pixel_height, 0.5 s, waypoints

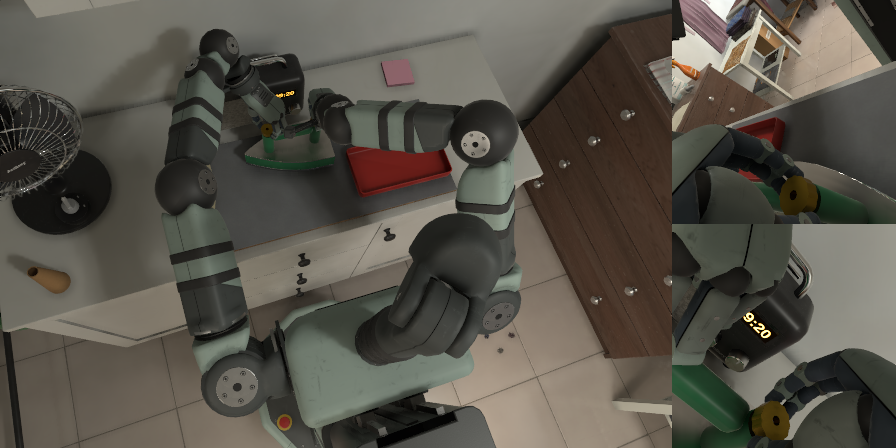R 43 872 541, 1 100 1, -15 -1 99, 21, tips 13 22 104, 20 56 105, 5 55 104, -9 34 55. L -63 871 512, 1 100 0, -89 1 46, 21, tips 12 -22 104, 20 -56 106, 5 -56 105, -8 -34 55. Base. Camera 1016, 9 94 32, 100 -10 0

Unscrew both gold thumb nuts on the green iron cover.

R316119144498386498484t501514497i499493498m500495499r500500495 L267128146499386500483t502485496i499510497m500505498r500500496 B500500500
